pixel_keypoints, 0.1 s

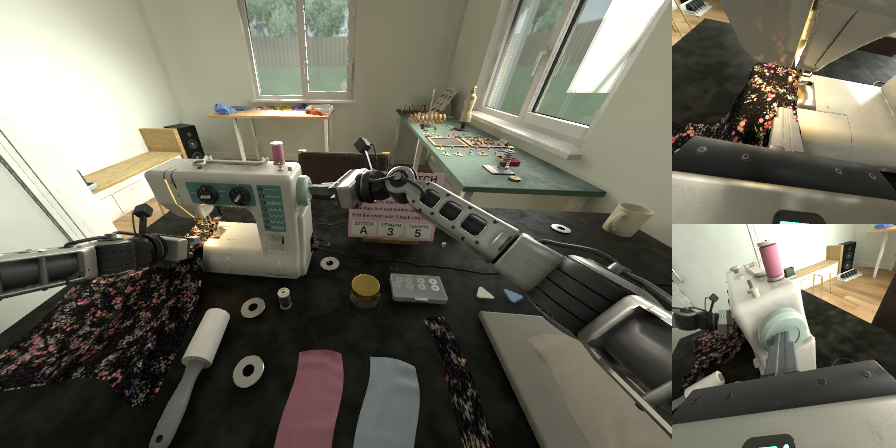R -51 -83 539, -87 -4 50, 45 -51 73, 0. L -390 45 616, 9 -8 99, 99 11 -8, 0. Base. Head 6 34. Camera 478, 0 -83 -56

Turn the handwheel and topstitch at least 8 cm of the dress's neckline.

R522462518474468510479460520 L320535503363523502354522503 B500500500 E500500
